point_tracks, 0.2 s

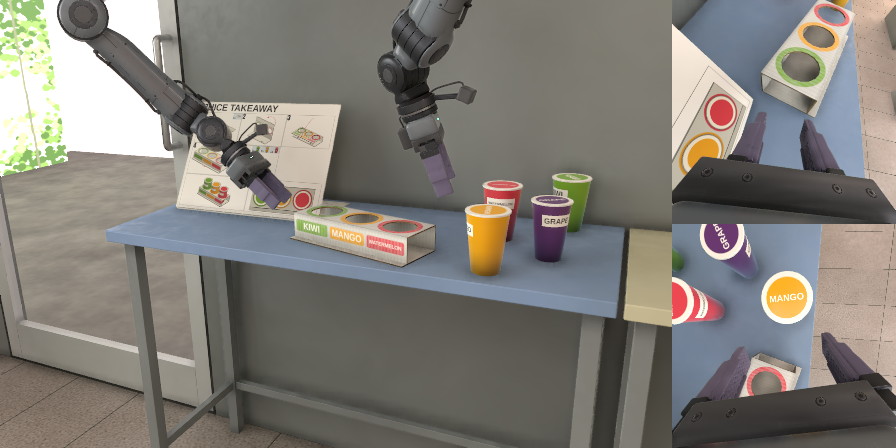R 193 -76 1093, 38 90 23, -20 33 -92, 94. L -127 -56 1376, 71 70 -7, -36 28 -89, 45. Base. Camera 411, -3 -96 -29
0: (420.3, 116.5, 1.065)
1: (445.0, 171.8, 1.145)
2: (442.5, 188.7, 1.040)
10: (240.5, 160.3, 1.385)
11: (271.4, 201.4, 1.348)
12: (284.5, 194.2, 1.405)
base: (0.000, 0.000, 0.000)

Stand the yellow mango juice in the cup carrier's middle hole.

0: (438.0, 125.1, 1.055)
1: (467.9, 177.9, 1.132)
2: (470.8, 194.1, 1.025)
10: (240.4, 160.6, 1.385)
11: (271.4, 201.6, 1.348)
12: (284.4, 194.5, 1.406)
